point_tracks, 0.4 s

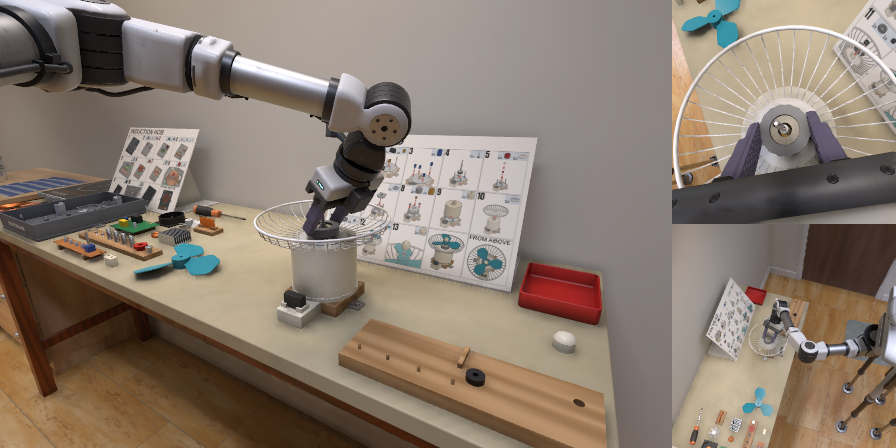R -22 -2 623, -38 63 68, 74 -24 63, 51. Base. Camera 1140, -3 -95 -32
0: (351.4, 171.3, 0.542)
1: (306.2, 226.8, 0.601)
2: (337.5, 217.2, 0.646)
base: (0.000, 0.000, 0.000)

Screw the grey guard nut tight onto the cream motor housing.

0: (351.3, 172.7, 0.542)
1: (302.4, 229.2, 0.597)
2: (340.8, 217.2, 0.651)
